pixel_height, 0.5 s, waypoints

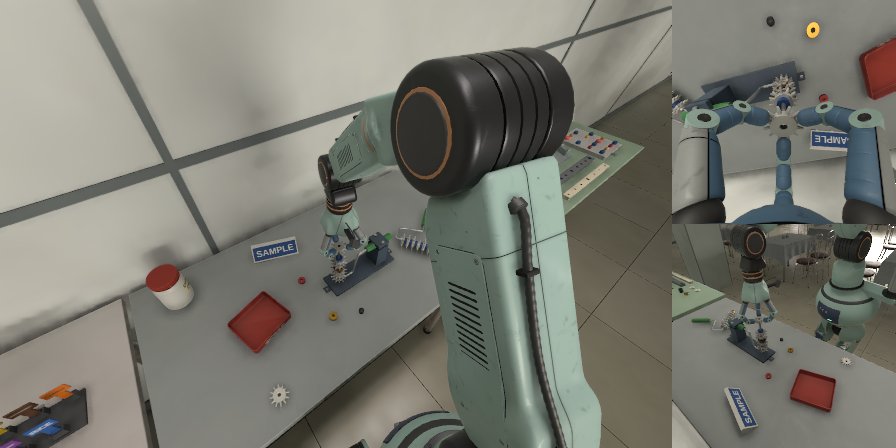R 8 578 460, 0 100 -1, -99 0 15, 34, tips 0 -26 132, 22 12 132, -22 12 132. Base. Camera 755, 0 73 69, 100 0 0

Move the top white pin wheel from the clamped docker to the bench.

R320266159500491500485t500505498i492496496m508496496 B500500500
